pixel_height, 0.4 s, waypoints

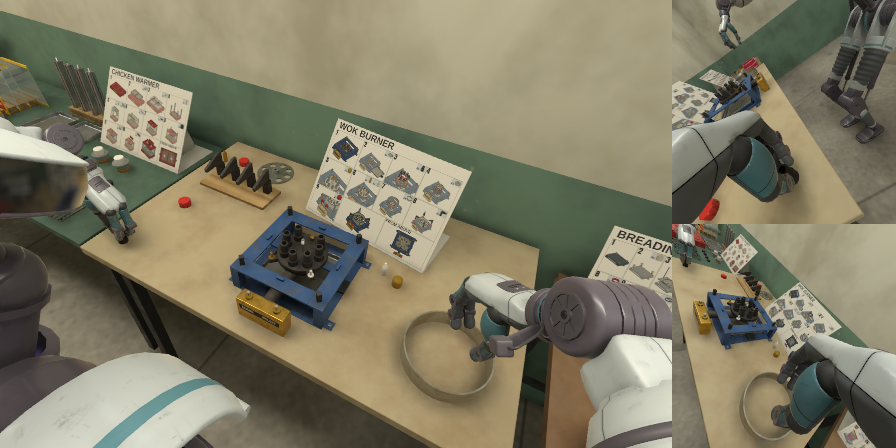R 257 528 319, 0 100 0, -14 0 99, 36, tips 21 30 153, 33 87 155, 9 86 154. L -553 726 724, 0 100 0, -89 0 46, 12, tips 21 -40 154, 34 -73 155, 9 -73 155. Base. Camera 768, 4 68 74, 100 -6 0

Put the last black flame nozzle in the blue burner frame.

R470334240500500500501t500500500i500500500m500500500 L117230041500501500488t501489497i499504498m500504497 B499500500
